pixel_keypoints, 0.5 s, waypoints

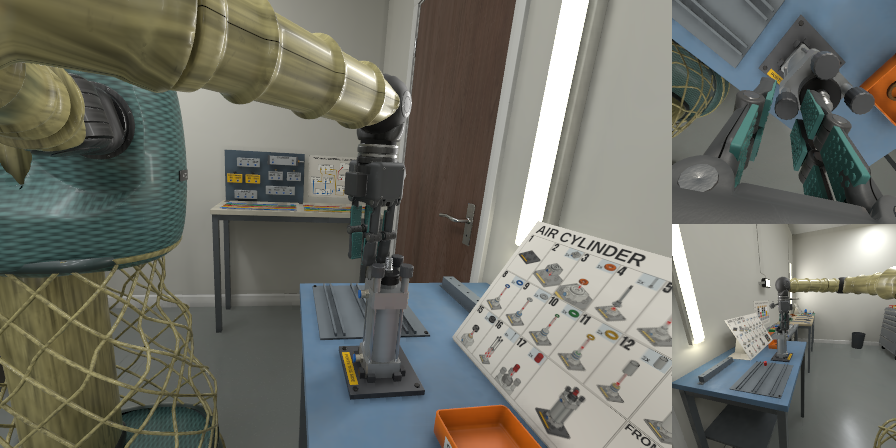R 56 44 517, -6 97 23, 54 22 -81, 26. Base. Camera 376, 6 -97 -22

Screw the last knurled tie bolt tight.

R533430481520535468534542495 B500500500
